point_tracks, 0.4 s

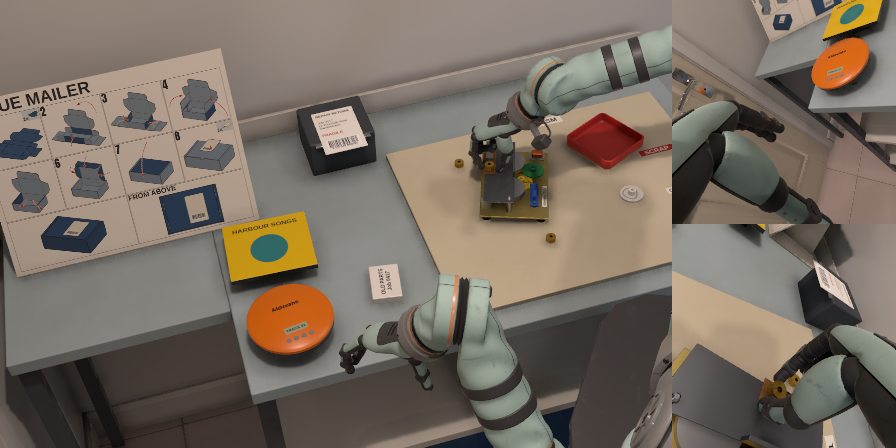R 261 -100 1686, 10 70 70, -93 -19 32, 9, tips 13 24 104, 13 55 105, 5 38 53. L 67 187 1252, 8 70 71, 91 23 -33, 81, tips 13 10 103, 18 -89 104, 3 -89 105. Base. Camera 1222, -8 -70 -71
0: (490.1, 108.6, 1.601)
1: (497.6, 165.7, 1.681)
2: (480.7, 162.7, 1.691)
3: (0.013, 0.024, 0.104)
4: (0.013, 0.055, 0.105)
5: (0.005, 0.038, 0.053)
10: (383.7, 311.0, 1.166)
11: (426.1, 382.8, 1.235)
12: (351.6, 360.4, 1.268)
13: (0.013, 0.010, 0.103)
14: (0.018, -0.089, 0.104)
15: (0.003, -0.089, 0.105)
base: (0.000, 0.000, 0.000)

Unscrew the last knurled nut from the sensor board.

0: (490.2, 106.8, 1.601)
1: (494.2, 166.4, 1.678)
2: (482.0, 157.8, 1.695)
3: (0.013, 0.023, 0.104)
4: (0.013, 0.054, 0.105)
5: (0.005, 0.037, 0.059)
10: (384.0, 311.1, 1.166)
11: (426.2, 382.9, 1.235)
12: (351.6, 360.4, 1.268)
